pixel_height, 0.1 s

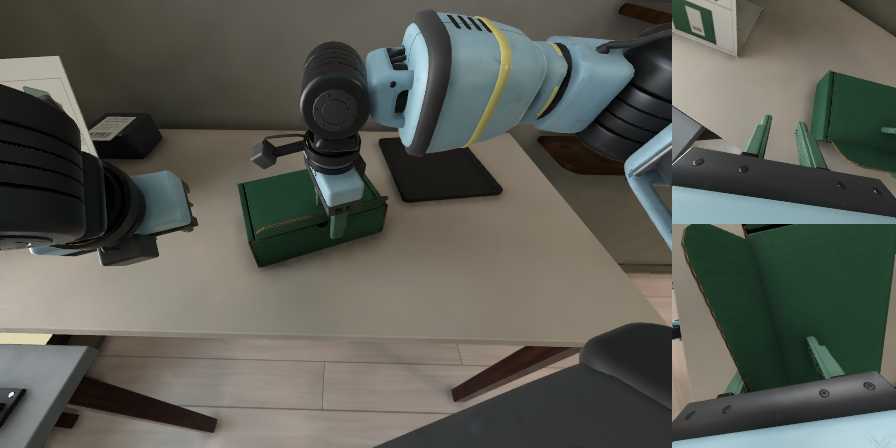R -12 314 303, -5 99 12, -35 -13 93, 62. L -217 251 219, -20 82 54, 94 0 35, 34. Base. Head -17 48. Camera 395, 0 74 67, 100 0 0

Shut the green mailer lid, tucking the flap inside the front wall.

R329217077501499500499 L171226142502501500500 B500500500 E500499
